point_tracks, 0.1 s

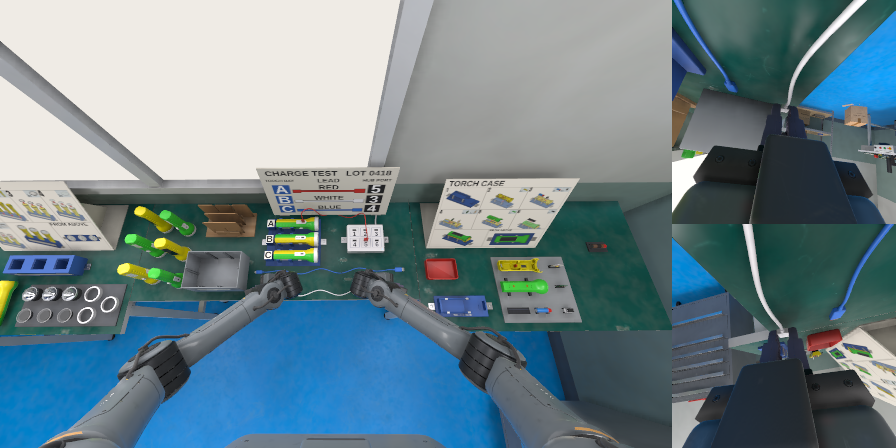R 222 235 933, 67 26 69, 3 -95 32, 15. L -281 241 930, -67 28 69, 6 95 -32, 11. Base. Head 0 69. Camera 1787, 0 -36 -93
0: (378.9, 286.4, 0.850)
1: (398.0, 294.5, 0.927)
2: (397.6, 284.4, 0.939)
10: (272.8, 287.5, 0.848)
11: (255.3, 295.8, 0.925)
12: (255.6, 286.6, 0.935)
base: (0.000, 0.000, 0.000)
head: (0.002, 1.201)

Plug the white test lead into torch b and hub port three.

0: (381.5, 282.8, 0.828)
1: (397.7, 289.0, 0.915)
2: (398.1, 283.1, 0.920)
10: (270.8, 284.5, 0.825)
11: (256.4, 291.4, 0.912)
12: (255.9, 285.5, 0.917)
head: (0.005, 1.201)
